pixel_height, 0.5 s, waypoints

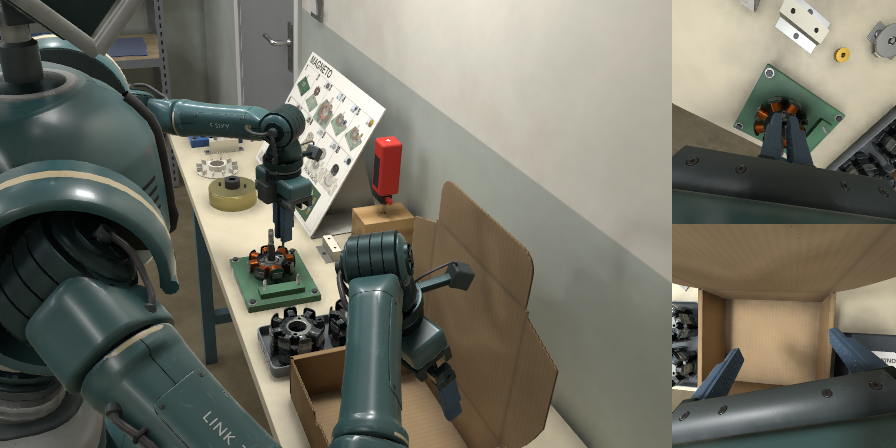R 117 571 638, 31 93 21, 56 0 -83, 110. L -77 633 1087, 0 100 0, 63 0 -78, 8. Base. Camera 720, 1 49 87, 100 -3 0

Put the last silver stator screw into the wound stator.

L280235083500501500492 B500500500
